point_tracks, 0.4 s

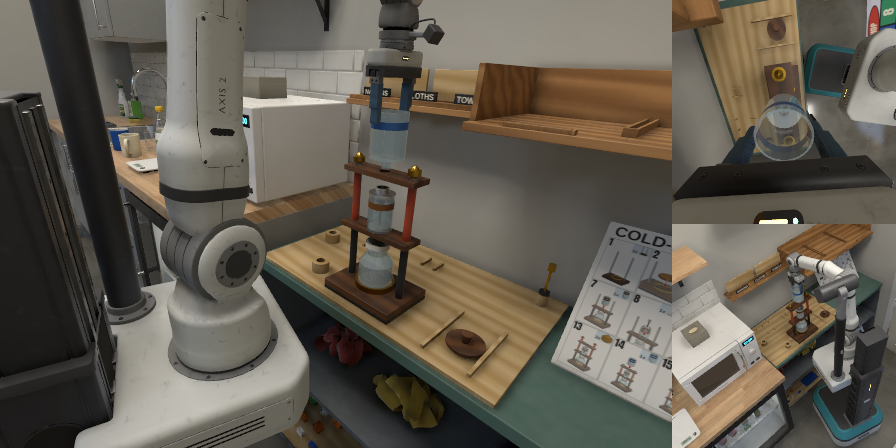R 109 -217 722, -4 92 40, -76 23 -61, 75. Base. Camera 520, 4 -92 -40
0: (395.3, 49.6, 0.674)
1: (404.1, 114.4, 0.751)
2: (372.8, 116.7, 0.693)
base: (0.000, 0.000, 0.000)

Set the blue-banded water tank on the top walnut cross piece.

0: (394.8, 55.8, 0.678)
1: (401.5, 119.9, 0.751)
2: (374.0, 122.0, 0.701)
base: (0.000, 0.000, 0.001)
